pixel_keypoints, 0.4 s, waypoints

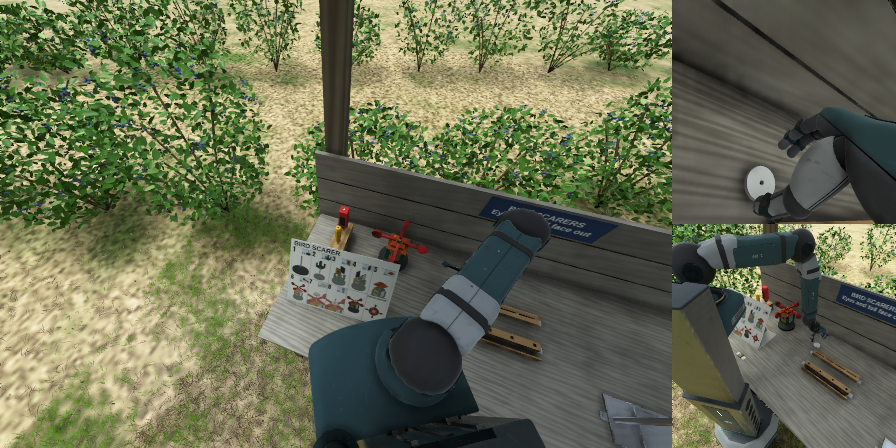R 542 225 1058, -1 61 80, 74 -53 41, 62, tips 15 8 124, 22 86 126, 4 85 125. Base. Camera 1051, 0 -60 -80

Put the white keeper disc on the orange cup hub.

R634562517617591515627571518t500500500i500500500m500500500 B500500500
